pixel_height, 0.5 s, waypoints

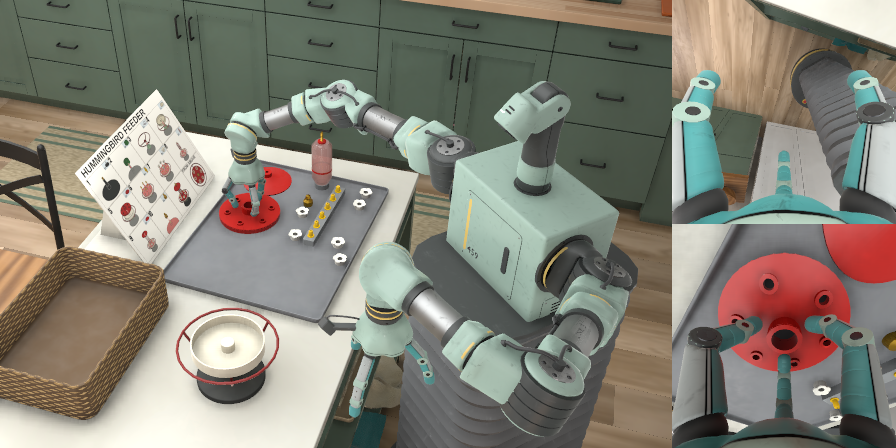R -222 1321 1726, 0 100 0, 100 0 -9, 56, tips 0 -36 146, 31 18 147, -31 18 147. L 85 1038 886, 0 100 0, -47 0 88, 142, tips 0 82 147, 71 -41 147, -71 -41 147. Base. Camera 1362, 1 63 78, 100 -1 0

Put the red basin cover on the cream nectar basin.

R248204037500500500496t500504500i496498500m503498500 L379374324500500500500 B500500500
